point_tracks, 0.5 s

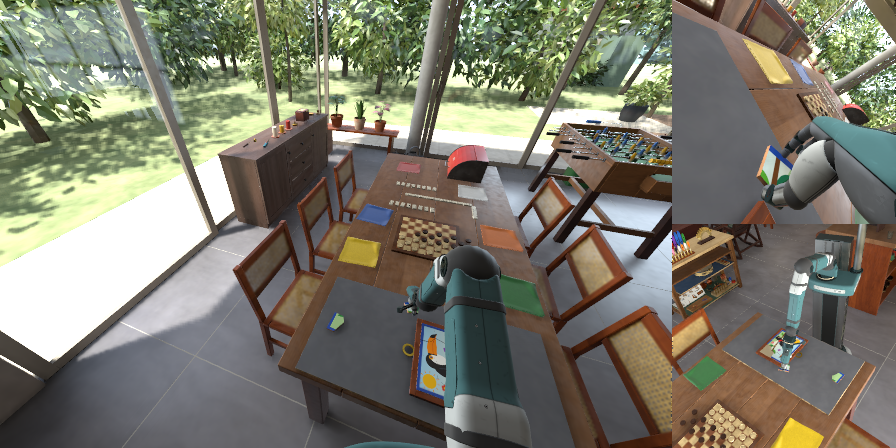R 314 338 1010, 14 78 60, 4 -61 79, 30, tips 15 16 124, 15 76 125, 6 45 63. Base. Camera 1715, 0 -80 -61
0: (412.6, 286.9, 0.938)
1: (412.5, 310.6, 0.991)
2: (410.0, 300.0, 1.030)
3: (0.015, 0.016, 0.124)
4: (0.015, 0.076, 0.125)
5: (0.006, 0.045, 0.063)
base: (0.000, 0.000, 0.000)

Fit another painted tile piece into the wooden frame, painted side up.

0: (446.3, 302.6, 0.883)
1: (441.7, 326.2, 0.938)
2: (441.2, 318.3, 0.964)
3: (0.016, 0.026, 0.123)
4: (0.016, 0.065, 0.124)
